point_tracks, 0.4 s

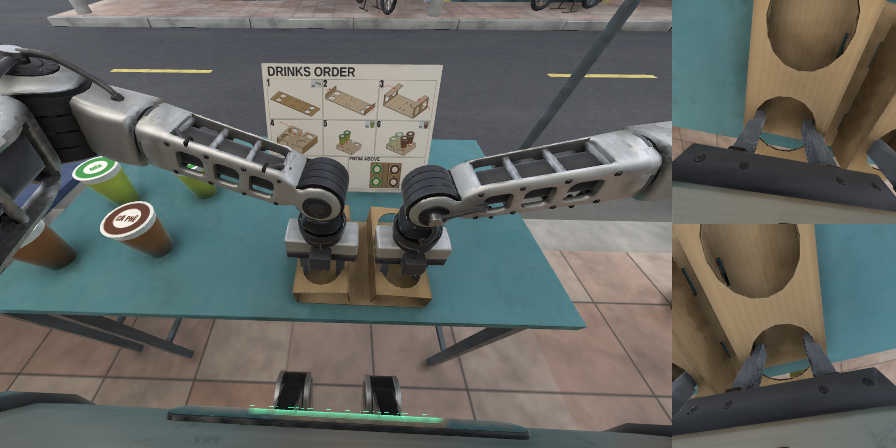R 124 94 456, 4 62 79, 100 2 -6, 51. L -26 85 452, -4 61 79, 100 7 0, 50. Base. Head 2 52. Camera 462, 0 -62 -79
0: (412.1, 236.0, 0.361)
1: (380.1, 270.6, 0.458)
2: (417.1, 271.8, 0.453)
10: (321.5, 230.5, 0.358)
11: (339.8, 268.1, 0.452)
12: (303.6, 265.6, 0.452)
base: (0.000, 0.000, 0.000)
head: (0.041, 0.908)

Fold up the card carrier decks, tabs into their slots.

0: (410.7, 238.7, 0.367)
1: (379.4, 272.3, 0.464)
2: (416.0, 273.5, 0.459)
10: (321.8, 233.8, 0.365)
11: (339.8, 270.1, 0.460)
12: (304.1, 267.6, 0.460)
